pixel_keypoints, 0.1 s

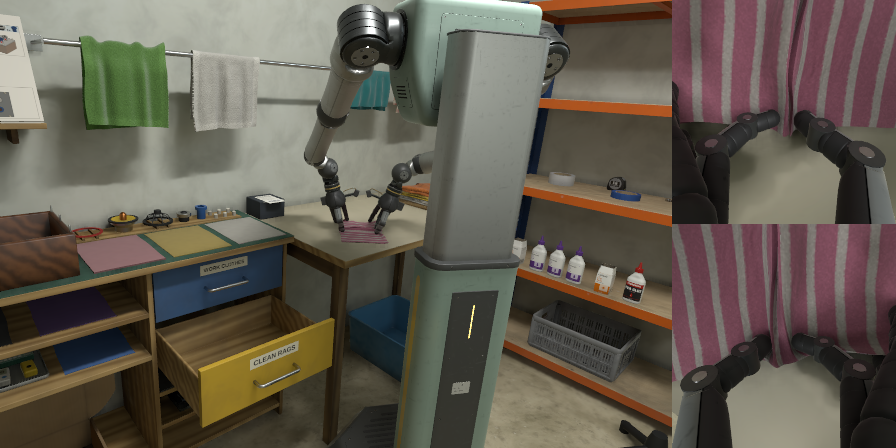R 158 19 1724, -37 89 26, 1 -28 96, 16, tips 0 -20 143, 23 90 139, 0 14 145, -23 88 139. L 23 11 1724, 23 93 27, 0 28 -96, 11, tips 0 18 143, 23 -90 139, 0 -11 144, -23 -92 138. Base. Camera 1286, 6 -96 -29

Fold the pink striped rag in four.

R552466501540510496539505505t500494502i500512491m500510502r500510493 L498460500505507495505501506t500508502i500488491m500487503r500490492 B500500500
